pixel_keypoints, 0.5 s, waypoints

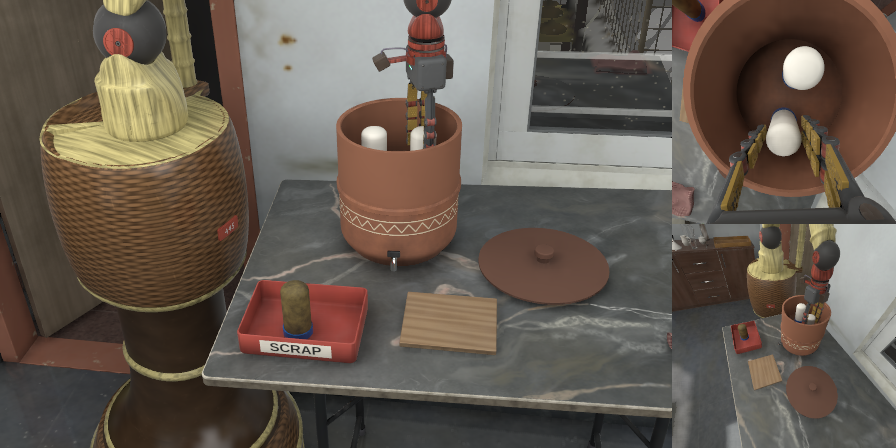R 163 -153 1446, 4 83 55, -17 -54 83, 57. Camera 890, -4 -84 -55

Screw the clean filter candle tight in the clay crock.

R587287500605380516564374484
